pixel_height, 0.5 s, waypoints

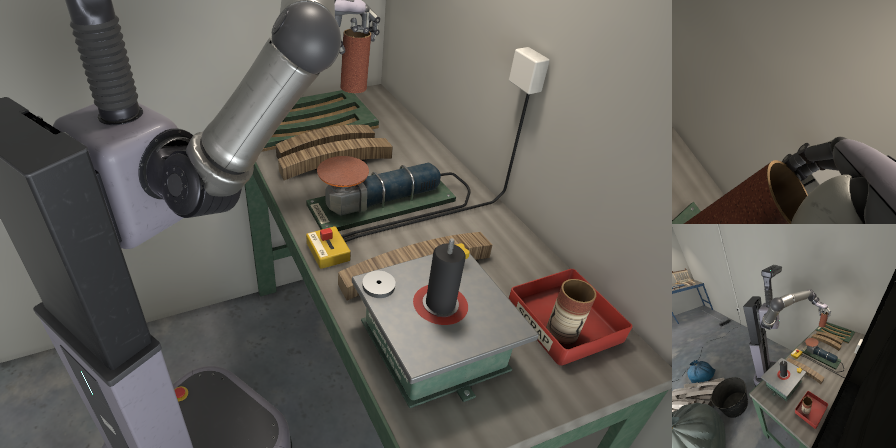R 40 419 1072, 23 97 11, 87 -26 43, 52, tips 13 7 104, 20 71 105, 5 72 105, -9 36 46. Base. Camera 803, 0 64 77, 100 0 0

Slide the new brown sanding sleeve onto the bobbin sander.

R355040385500500500485t500514499i499494500m500493499r500500500 B486463332
